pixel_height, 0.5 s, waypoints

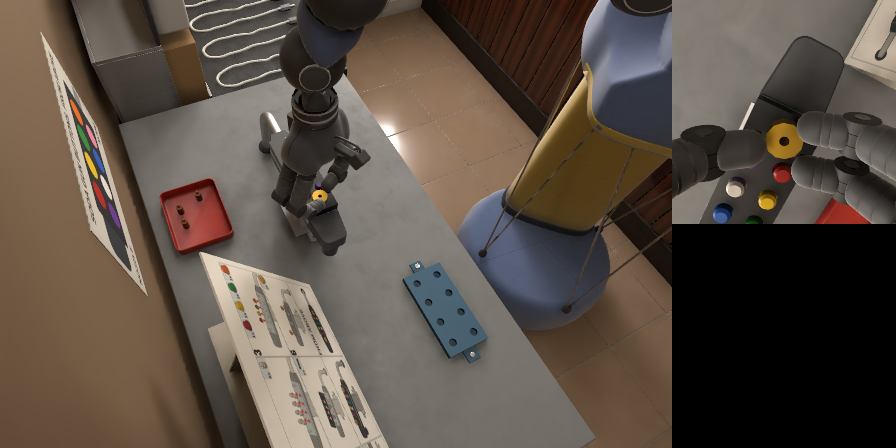R 7 609 405, 5 100 -5, -66 -1 -75, 17, tips 0 -22 159, 15 17 161, -15 16 160. Base. Camera 769, 5 86 50, 100 -6 0

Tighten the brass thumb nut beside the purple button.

R318195160494387507506t500499500i500505499m500505500
